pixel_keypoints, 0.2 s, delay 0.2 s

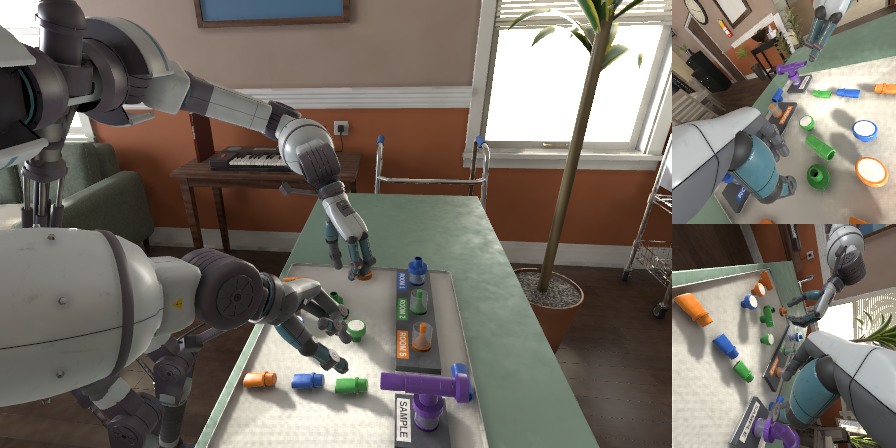R 7 195 624, 66 72 23, 15 -43 89, 24, tips 21 27 153, 22 89 155, 9 54 93. L 25 102 927, 2 90 43, -65 -31 69, 35, tips 22 -30 153, 30 -86 155, 6 -86 155. Base. Camera 592, -3 -90 -43

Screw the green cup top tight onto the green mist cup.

R452607500502699496505666503t500500500i500499500m500500500 L496500494489565486506573503t500500500i500499500m500500500 B500500500
